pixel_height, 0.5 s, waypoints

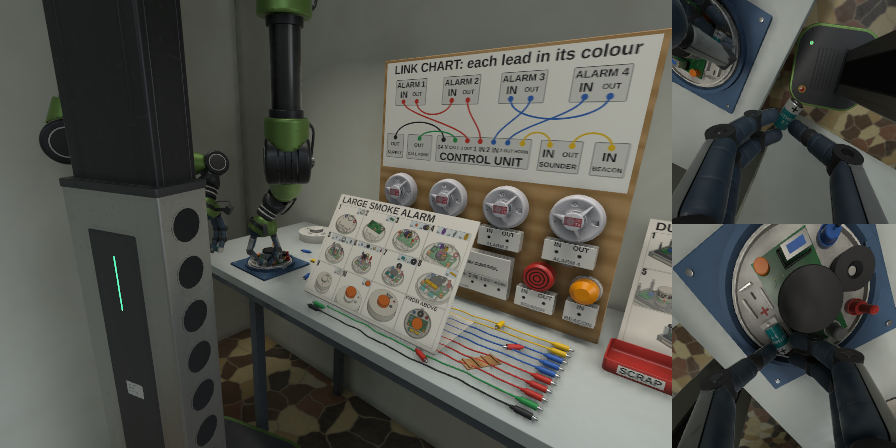R -220 436 1102, 2 100 5, 94 -4 35, 12, tips 0 -16 145, 12 14 147, -12 12 145. L -354 362 1027, 10 99 9, -33 12 -94, 7, tips 0 13 145, 12 -14 147, -12 -8 145. Base. Camera 474, 0 27 96, 100 -1 0

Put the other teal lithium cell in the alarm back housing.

R264250072500500500503t500500500i500502500m500503501 L214245112500500500493t500496498i500508497m500500500 B500500500
